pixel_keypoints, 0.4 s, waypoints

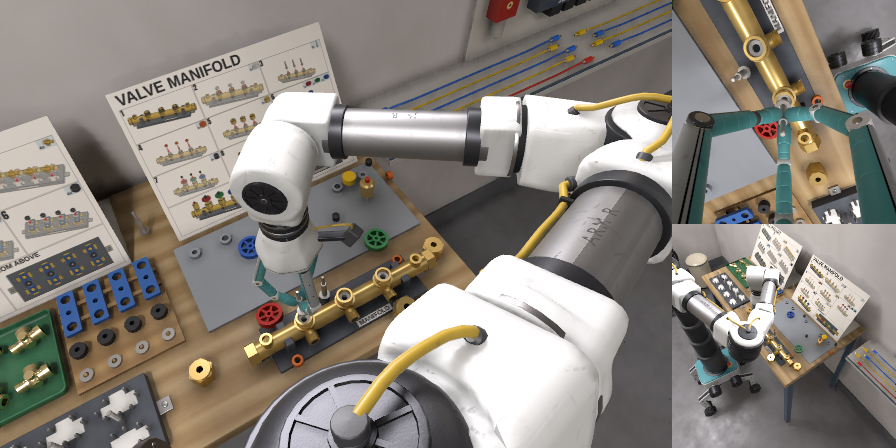R -55 118 716, 3 59 81, -46 73 -51, 5, tips 0 -9 199, 7 4 199, -8 5 199. Base. Camera 769, -3 -59 -81

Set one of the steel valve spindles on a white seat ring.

R458561520469611515463628519t500510496i487492494m513492494 B500500500
